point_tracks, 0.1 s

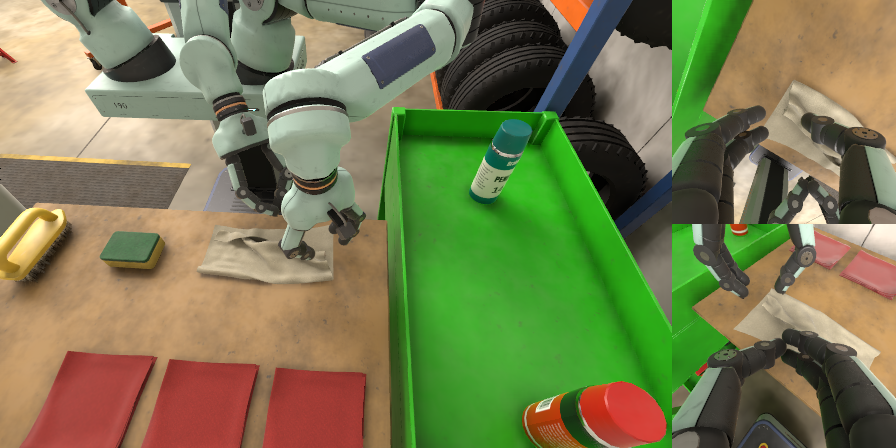R -122 -37 628, 37 91 20, -86 41 -29, 0, tips 0 -8 175, 15 7 177, -15 7 178. L -22 31 581, 3 52 85, -81 51 -28, 44, tips 0 34 177, 15 -33 178, -15 -33 178. Camera 1345, -2 -60 -80
0: (246.6, 145.3, 0.604)
1: (277.4, 202.0, 0.631)
2: (268.0, 206.1, 0.626)
3: (0.000, -0.008, 0.175)
4: (0.015, 0.007, 0.177)
5: (-0.015, 0.007, 0.178)
10: (317.9, 201.6, 0.478)
11: (308.2, 249.7, 0.571)
12: (337.4, 230.8, 0.590)
13: (0.000, 0.034, 0.177)
14: (0.015, -0.033, 0.178)
15: (-0.015, -0.033, 0.178)

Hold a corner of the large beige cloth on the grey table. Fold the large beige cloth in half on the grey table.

0: (263.6, 147.1, 0.608)
1: (291.9, 204.3, 0.633)
2: (282.4, 208.1, 0.627)
3: (0.000, 0.011, 0.165)
4: (0.015, -0.009, 0.170)
5: (-0.015, -0.008, 0.170)
10: (316.5, 202.9, 0.476)
11: (308.4, 249.3, 0.572)
12: (340.6, 233.7, 0.584)
13: (0.000, 0.034, 0.176)
